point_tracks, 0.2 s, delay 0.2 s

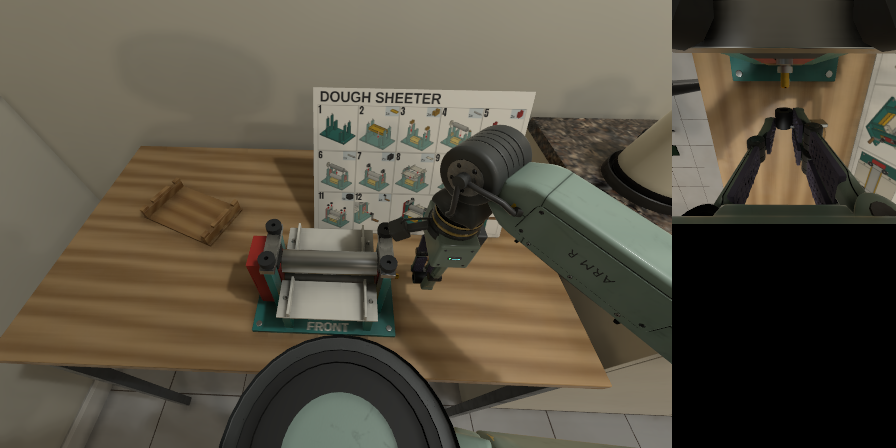R 159 87 507, -1 62 79, 4 -79 62, 21. Base. Head 2 52. Camera 1340, 0 -62 -79
0: (447.2, 232.3, 0.413)
1: (427.7, 283.5, 0.494)
2: (424.1, 262.7, 0.520)
base: (0.000, 0.000, 0.000)
head: (0.027, 0.907)

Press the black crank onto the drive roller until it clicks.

0: (436.9, 231.1, 0.413)
1: (419.2, 280.4, 0.497)
2: (416.6, 264.0, 0.517)
